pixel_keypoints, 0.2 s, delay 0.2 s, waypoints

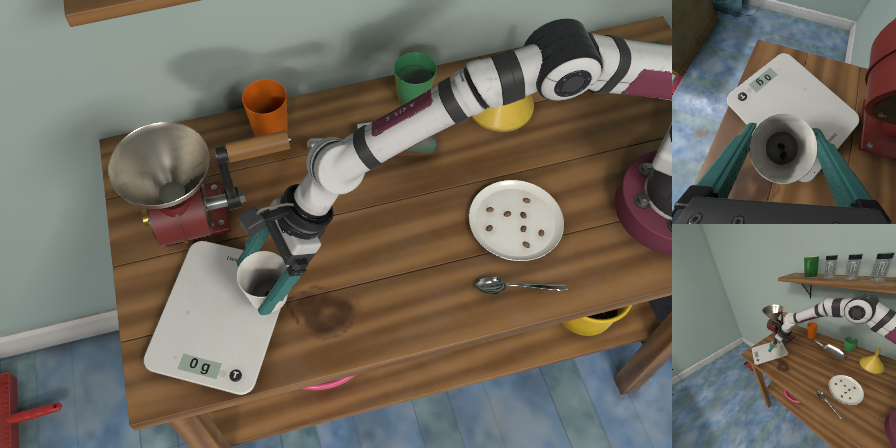R -112 83 1048, -46 63 62, -43 -77 47, 70. Camera 1040, -4 -50 -87

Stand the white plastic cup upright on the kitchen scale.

R424538493398652495379576494
